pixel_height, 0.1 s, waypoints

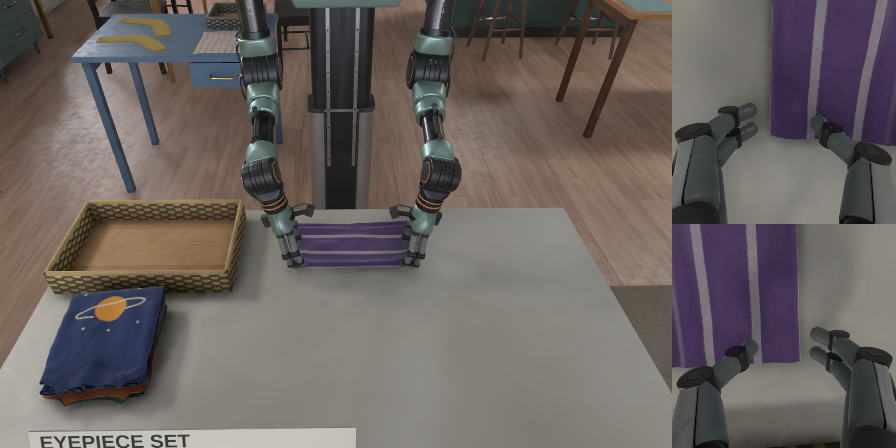R -92 837 848, 30 95 -5, 2 -6 -100, 55, tips 0 -37 146, 12 35 146, -12 35 146. L 177 838 849, -23 97 -5, -2 4 100, 56, tips 0 37 146, 12 -36 147, -12 -36 147. Base. Camera 872, 0 66 75, 100 0 0

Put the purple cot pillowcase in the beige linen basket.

R297254026501501499501t500500500i500501500m500501500 L405254025500500500501t500500500i500499500m500499500 B501501500
